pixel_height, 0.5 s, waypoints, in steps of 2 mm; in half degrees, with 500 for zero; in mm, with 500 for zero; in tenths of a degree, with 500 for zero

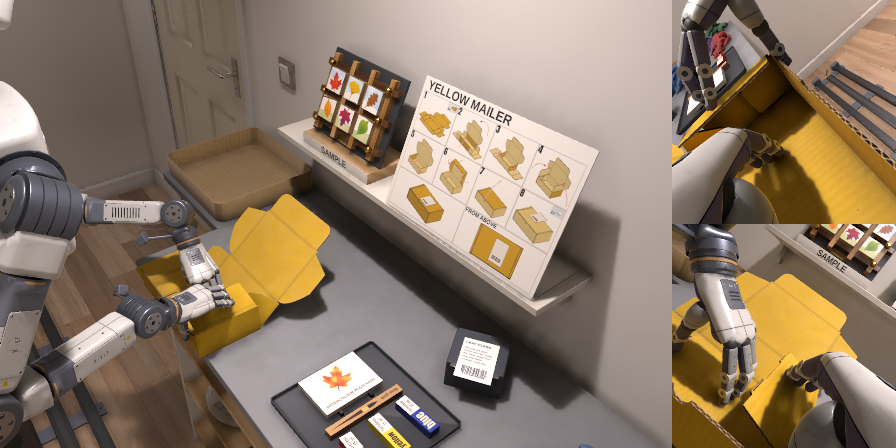R -307 997 1044, 14 93 33, 60 -35 72, 96, tips 15 -12 123, 21 106 124, 4 107 125, -12 107 121, -28 105 102. L -347 1063 1172, 2 100 -1, -52 2 85, 96, tips 15 8 123, 21 -105 124, 4 -106 126, -13 -107 121, -28 -105 102. Base. Camera 1899, 0 58 81, 100 1 0

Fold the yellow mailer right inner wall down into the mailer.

R203315450500500501500t500504501i501500500m499500500r500500500l500500500 L196289433501500502500t500504500i501500501m500499500r500499499l500500500 B500500499
